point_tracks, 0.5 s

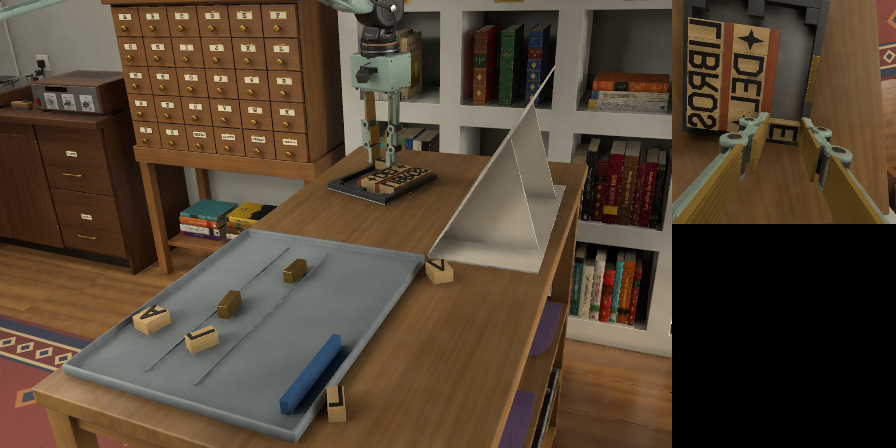R 114 -169 1552, 6 91 40, -72 -24 65, 41. Camera 533, -6 -91 -41
0: (380.5, 104.1, 1.504)
1: (391.8, 155.3, 1.532)
2: (372.4, 151.0, 1.572)

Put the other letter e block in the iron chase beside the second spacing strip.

0: (380.3, 104.3, 1.505)
1: (394.1, 155.9, 1.529)
2: (369.9, 150.6, 1.578)
